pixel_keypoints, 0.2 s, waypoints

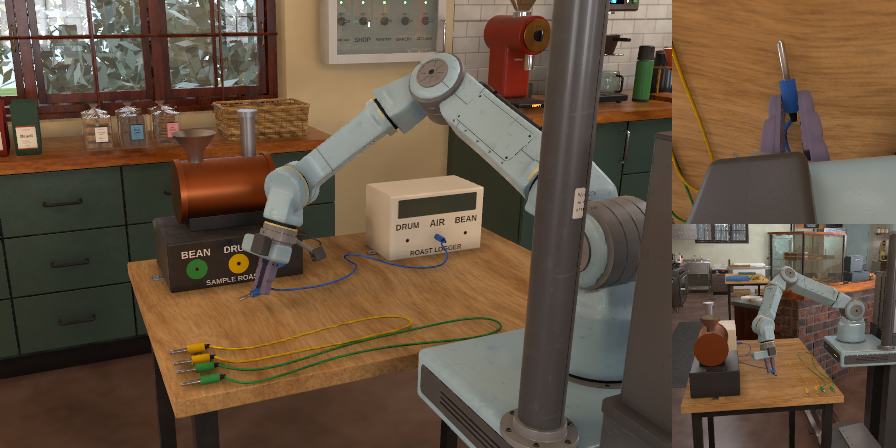R -133 118 1293, -27 96 1, -65 -19 74, 12. Camera 1344, 0 -95 -30

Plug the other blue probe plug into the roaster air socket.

R443490488430585500426581495
